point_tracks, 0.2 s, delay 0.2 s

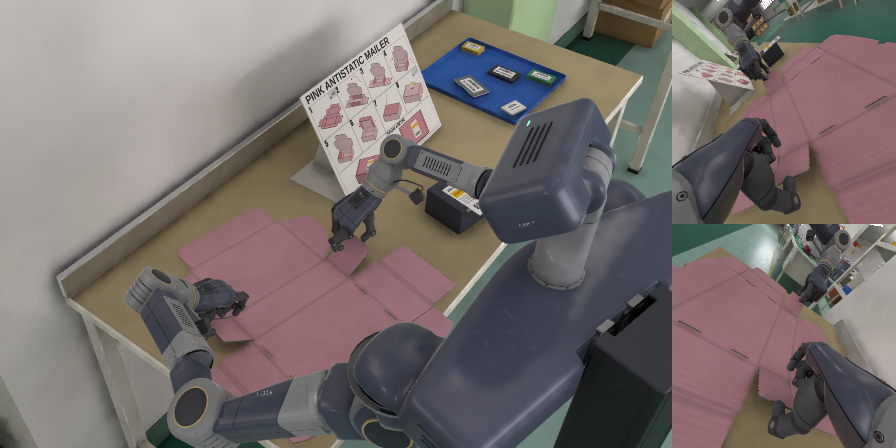R 34 49 1666, -8 74 66, -82 33 -47, 31, tips 16 15 107, 16 78 107, 6 44 75, -10 40 66, -21 39 60. L -221 201 1506, 5 67 74, -70 55 -46, 30, tips 16 -15 107, 16 -77 107, 6 -44 74, -10 -40 66, -22 -39 59. Base. Camera 1241, 1 -72 -69
0: (355.8, 203.8, 1.587)
1: (359.9, 241.4, 1.678)
2: (341.3, 249.4, 1.654)
3: (0.016, 0.015, 0.107)
4: (0.016, 0.078, 0.107)
5: (0.006, 0.044, 0.075)
6: (-0.010, 0.040, 0.066)
7: (-0.021, 0.039, 0.060)
10: (213.8, 287.3, 1.417)
11: (214.2, 331.8, 1.495)
12: (233.4, 316.4, 1.517)
13: (0.016, -0.015, 0.107)
14: (0.016, -0.077, 0.107)
15: (0.006, -0.044, 0.074)
16: (-0.010, -0.040, 0.066)
17: (-0.022, -0.039, 0.059)
base: (0.000, 0.000, 0.000)

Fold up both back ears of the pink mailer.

0: (337.7, 206.5, 1.548)
1: (340.2, 246.6, 1.636)
2: (321.8, 253.1, 1.613)
3: (0.016, 0.019, 0.106)
4: (0.016, 0.078, 0.108)
5: (0.006, 0.044, 0.074)
10: (234.9, 266.9, 1.425)
11: (237.7, 310.4, 1.506)
12: (254.2, 295.4, 1.527)
13: (0.016, -0.019, 0.106)
16: (-0.010, -0.041, 0.066)
17: (-0.021, -0.039, 0.060)
